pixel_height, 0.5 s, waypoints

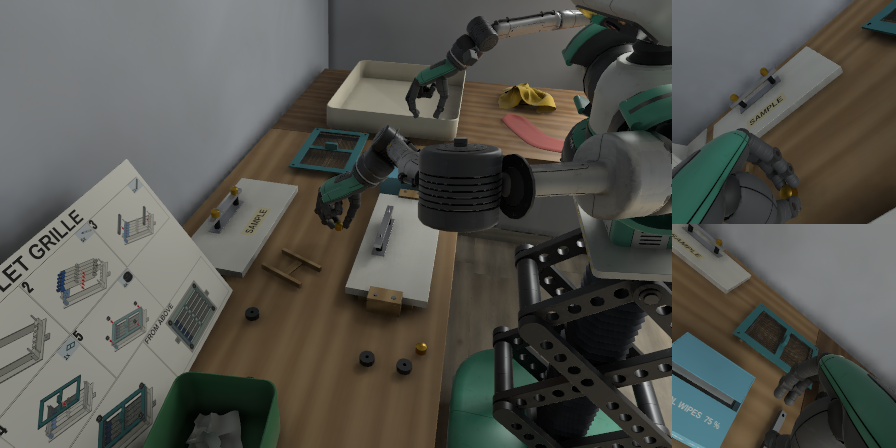R 232 484 1185, 0 100 1, -97 0 25, 34, tips 14 23 124, 24 71 126, 7 72 126, -10 40 66, -21 39 60. L 9 591 852, 0 100 0, 96 0 -27, 9, tips 15 -33 125, 24 -54 125, 6 -60 126, -10 -41 57, -22 -41 52. Camera 638, 0 57 82, 100 0 0

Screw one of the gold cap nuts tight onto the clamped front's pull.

R426111155500500500501t500500500i500500500m500500500r500500500l500500500 L374220096500500500491t500491497i499503499m499507497r499499499l500500499
